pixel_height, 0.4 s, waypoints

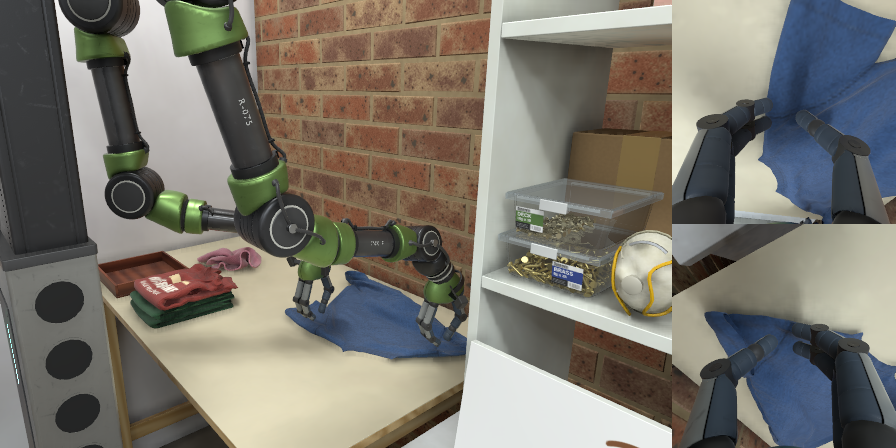R 229 536 994, 0 100 0, -93 0 -36, 16, tips 0 -16 143, 12 17 145, -12 17 145. L -53 536 1127, 0 100 -1, 68 0 73, 26, tips 0 22 146, 12 -21 147, -12 -21 147. Base. Camera 587, 0 27 96, 100 0 0

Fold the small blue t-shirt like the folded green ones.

R442346020500500500509t500495503i500504502m500503502 L316322021500500500499t500500500i500500500m500500500 B500500500
